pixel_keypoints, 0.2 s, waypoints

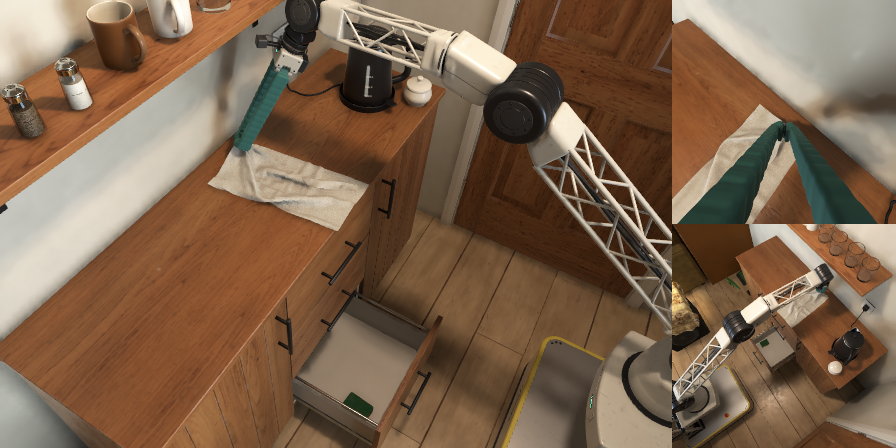R -252 -235 1491, -48 61 64, -11 -76 64, 1. Camera 1822, 3 -65 -76

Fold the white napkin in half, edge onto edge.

R428323520410373519410368516
